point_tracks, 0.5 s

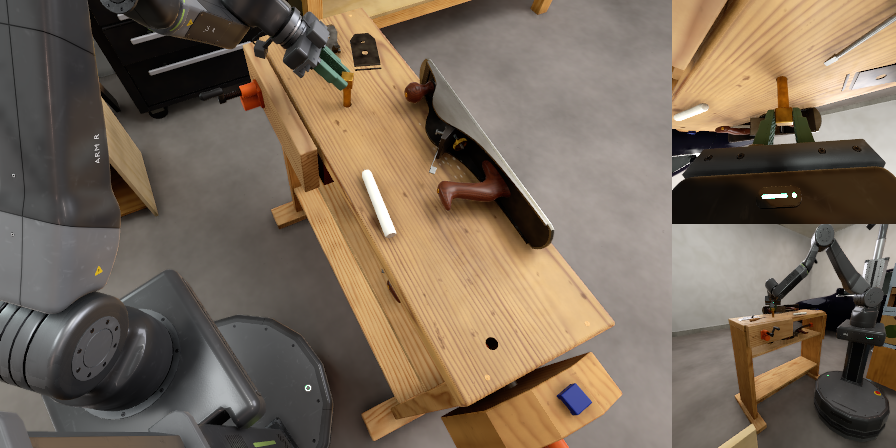R 11 -295 779, 71 44 55, 17 -87 47, 25. Camera 1456, -1 -47 -88
0: (294.7, 34.4, 0.713)
1: (338.7, 84.2, 0.768)
2: (342.4, 69.0, 0.789)

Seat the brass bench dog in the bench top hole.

0: (296.8, 51.2, 0.744)
1: (339.9, 93.7, 0.805)
2: (341.5, 87.0, 0.814)
